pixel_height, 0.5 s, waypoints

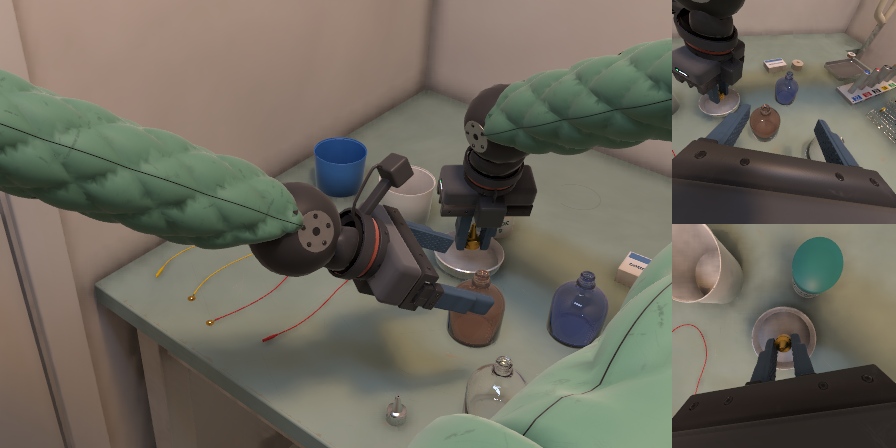R 197 619 828, -1 97 25, 100 0 4, 21. L 146 529 649, 83 47 30, 31 5 -95, 90. Camera 660, 2 59 81, 100 -3 0

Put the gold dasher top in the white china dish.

R469253017500500500479 L468254171502508505500
